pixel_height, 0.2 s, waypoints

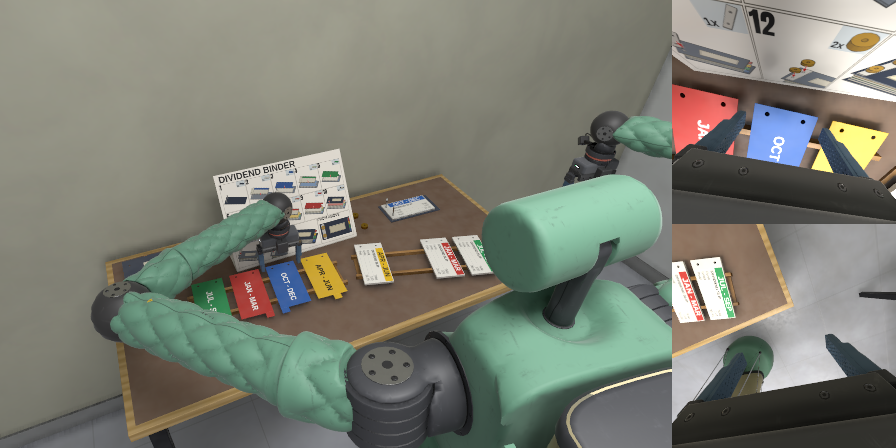R 698 708 1050, 0 100 0, 96 0 28, 110. L -149 959 1034, 0 100 0, 93 0 37, 102. Base. Camera 996, 1 61 79, 100 -2 0

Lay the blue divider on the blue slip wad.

R580196288500500500500 L280265025500501500500 B500500500
